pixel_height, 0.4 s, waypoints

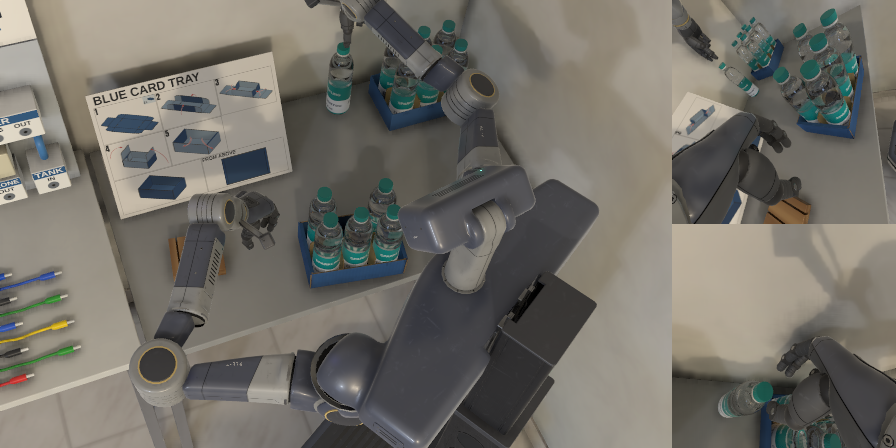R 118 1378 1424, 0 100 0, 3 0 100, 42, tips 15 18 124, 24 75 125, 7 75 125, -10 40 66, -21 39 59. L -61 1442 906, 0 100 0, -55 0 -83, 42, tips 15 -18 125, 24 -75 126, 7 -75 126, -10 -40 66, -22 -39 60. Base. Camera 1635, 6 84 54, 100 -7 0

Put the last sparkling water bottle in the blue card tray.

R342048208500500500499t500500500i501500501m500500500r500500500l499500500 L258233193500500500501t500501500i500500500m500499500r500500500l501500499 B500500500
